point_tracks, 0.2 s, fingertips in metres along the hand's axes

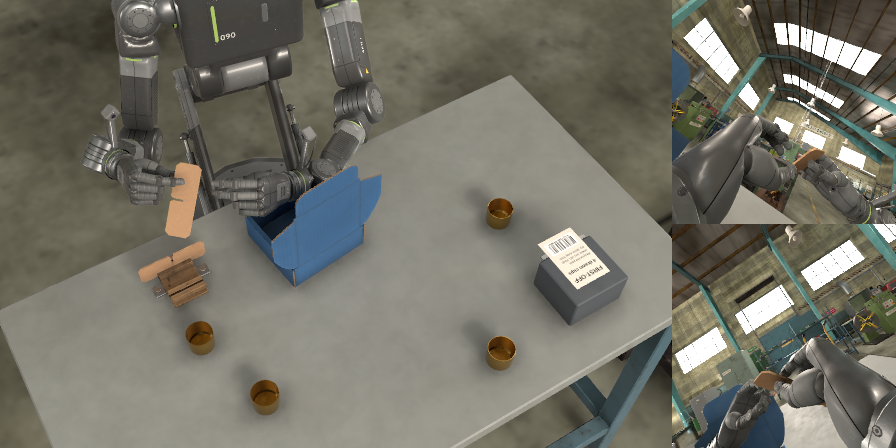R -301 -83 1753, 99 15 -9, -14 42 -90, 0, tips 15 41 123, 17 54 125, 6 45 63, -10 43 56, -22 42 51. L -223 -73 1761, -100 0 -4, -3 -27 96, 21, tips 15 -29 124, 24 -65 125, 6 -65 125, -10 -41 66, -22 -39 59. Base. Camera 1634, -1 -58 -81
0: (117.8, 170.8, 1.764)
1: (179.6, 177.8, 1.762)
2: (176.5, 181.7, 1.744)
3 thumb: (0.015, 0.041, 0.123)
4 index: (0.017, 0.054, 0.125)
5 middle: (0.006, 0.045, 0.063)
6 ring: (-0.010, 0.043, 0.056)
7 little: (-0.022, 0.042, 0.051)
10: (281.6, 184.9, 1.765)
11: (220.2, 182.5, 1.780)
12: (218.3, 187.4, 1.741)
13 thumb: (0.015, -0.029, 0.124)
14 index: (0.024, -0.065, 0.125)
15 middle: (0.006, -0.065, 0.125)
16 ring: (-0.010, -0.041, 0.066)
17 little: (-0.022, -0.039, 0.059)
base: (0.000, 0.000, 0.000)

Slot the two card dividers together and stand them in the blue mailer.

0: (117.5, 170.8, 1.764)
1: (179.4, 177.7, 1.762)
2: (176.2, 181.6, 1.744)
3 thumb: (0.018, 0.056, 0.117)
4 index: (0.019, 0.042, 0.120)
5 middle: (0.006, 0.045, 0.062)
6 ring: (-0.010, 0.042, 0.056)
10: (270.7, 185.7, 1.765)
11: (209.1, 183.1, 1.777)
12: (207.3, 187.7, 1.742)
13 thumb: (0.015, -0.033, 0.123)
14 index: (0.023, -0.064, 0.125)
15 middle: (0.006, -0.064, 0.125)
17 little: (-0.022, -0.040, 0.059)
